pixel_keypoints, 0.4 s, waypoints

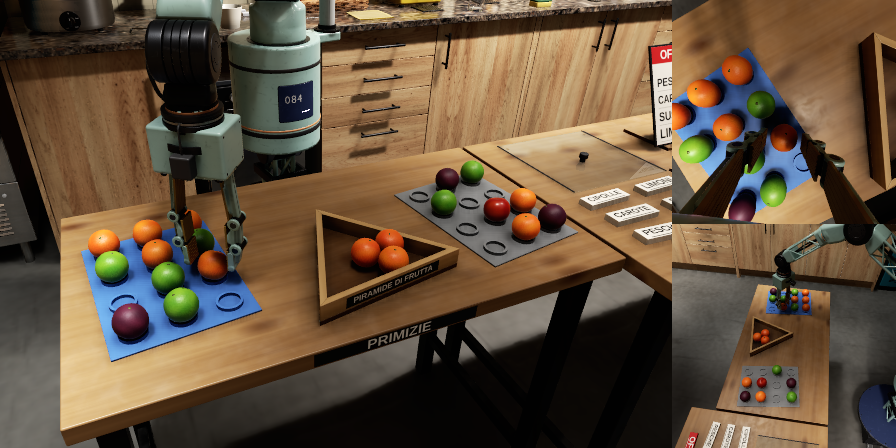R -215 48 916, -2 84 54, 98 13 -17, 67. Base. Camera 591, 2 -85 -53

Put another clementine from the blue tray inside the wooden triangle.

R368460509358545506395554509 B500500500
